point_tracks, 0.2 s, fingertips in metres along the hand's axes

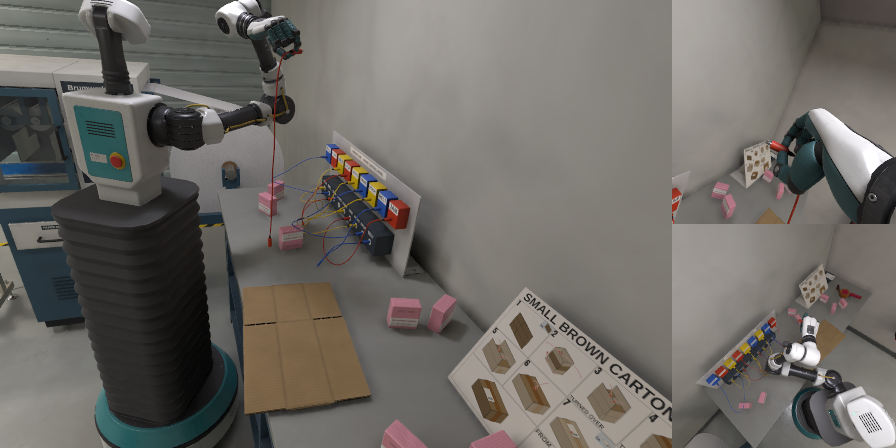R -106 -450 979, 60 79 14, 54 -27 -80, 0, tips 18 35 106, 19 55 109, 7 43 65, -9 41 59, -21 38 54. Base. Camera 764, 9 -88 -47
0: (266.7, 14.2, 0.962)
1: (293.5, 55.7, 0.987)
2: (296.9, 50.9, 0.971)
3 thumb: (0.018, 0.035, 0.106)
4 index: (0.019, 0.055, 0.109)
5 middle: (0.007, 0.043, 0.065)
6 ring: (-0.009, 0.041, 0.059)
7 little: (-0.021, 0.038, 0.054)
base: (0.000, 0.000, 0.000)

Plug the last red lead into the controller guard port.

0: (266.5, 14.1, 0.962)
1: (293.3, 55.6, 0.987)
2: (296.7, 50.9, 0.971)
3 thumb: (0.021, 0.057, 0.089)
4 index: (0.026, 0.026, 0.084)
6 ring: (-0.010, 0.041, 0.058)
7 little: (-0.020, 0.038, 0.054)
base: (0.027, 0.016, 0.024)
